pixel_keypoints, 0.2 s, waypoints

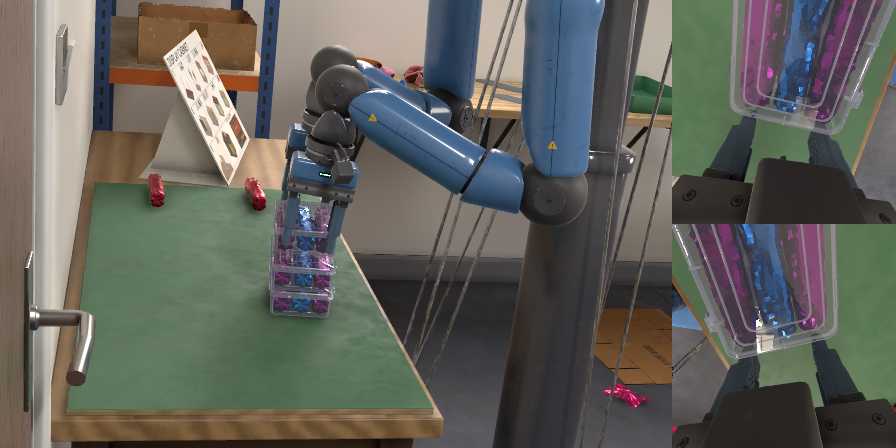R -51 -34 1667, -22 92 32, -97 -19 -13, 54. L -40 22 1503, -22 93 30, 97 19 13, 54. Base. Camera 639, 10 -94 -32

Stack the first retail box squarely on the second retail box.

R485363498489474497448462497 L489404501494525501448512501 B500500500
